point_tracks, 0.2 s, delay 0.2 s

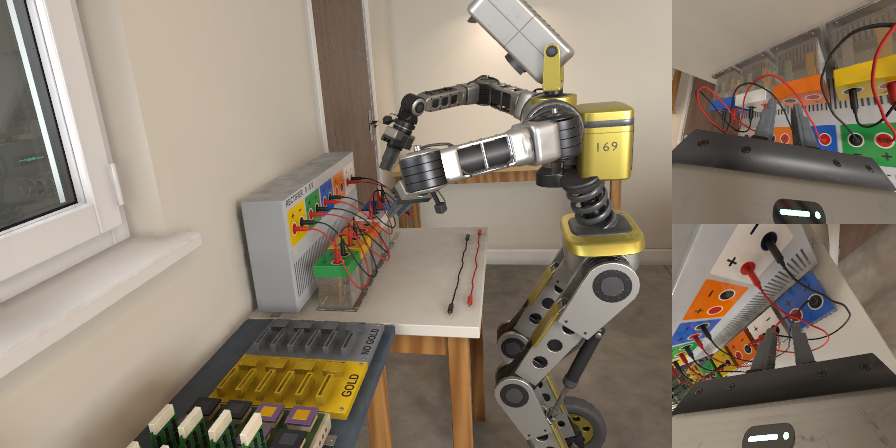R 161 -185 1709, -38 89 25, 62 5 78, 22. L 167 -33 1488, -43 56 71, -82 9 -56, 22. Base. Camera 579, -11 -95 -29
0: (400.5, 130.3, 1.680)
1: (381.4, 164.3, 1.693)
2: (388.6, 166.1, 1.726)
10: (418.0, 185.0, 1.403)
11: (389.2, 211.6, 1.477)
12: (400.5, 210.5, 1.500)
base: (0.000, 0.000, 0.000)

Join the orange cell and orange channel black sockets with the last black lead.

0: (413.5, 133.1, 1.643)
1: (395.2, 168.0, 1.678)
2: (404.8, 168.9, 1.703)
10: (419.4, 183.6, 1.353)
11: (395.6, 218.3, 1.419)
12: (409.0, 218.5, 1.436)
